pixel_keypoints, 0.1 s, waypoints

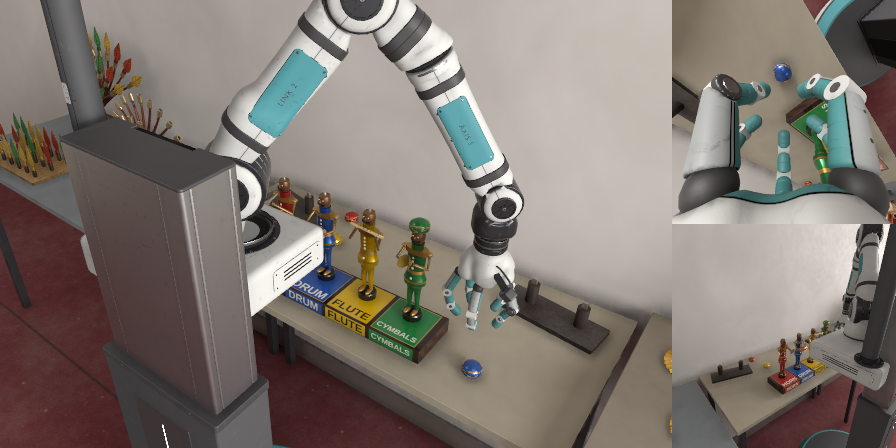R 272 166 1131, 0 84 54, -70 -39 60, 62, tips 0 -39 147, 37 -12 146, 23 32 147, -23 32 147, -37 -12 147. Base. Camera 905, 0 -85 -53

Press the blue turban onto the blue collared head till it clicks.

R647594528657683524621649528t500501499i500500499m500499499r500500500l500500500 B500500500
